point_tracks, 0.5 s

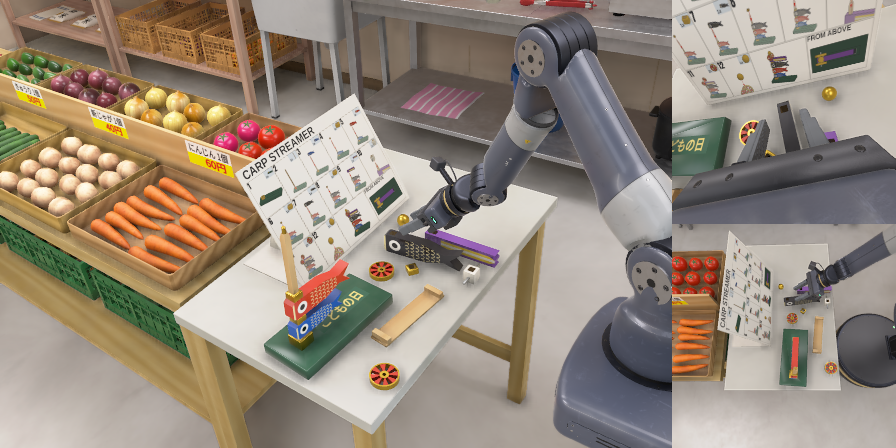R 164 -3 1441, -59 33 74, 52 -54 66, 46. Base. Camera 948, -10 -80 -59
0: (449.4, 202.1, 1.352)
1: (403.1, 229.8, 1.419)
2: (416.7, 213.5, 1.462)
base: (0.000, 0.000, 0.000)

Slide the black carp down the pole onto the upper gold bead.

0: (443.9, 210.7, 1.370)
1: (398.4, 237.6, 1.437)
2: (412.0, 221.3, 1.481)
